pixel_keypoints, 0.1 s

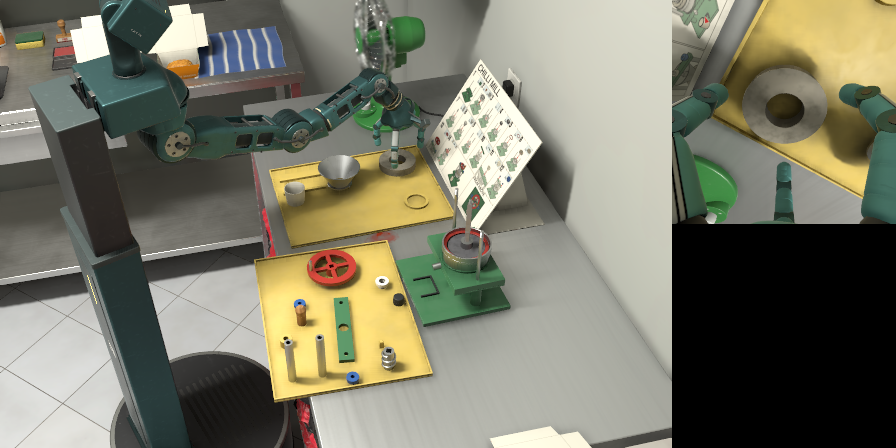R 173 -209 2251, 5 77 64, -94 25 -24, 119, tips 0 -68 152, 59 34 153, -59 34 153. Base. Camera 1356, -4 -76 -64

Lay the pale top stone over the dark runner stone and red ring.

R560336502582382501538398502t500500500i500500500m500500500 B500500500
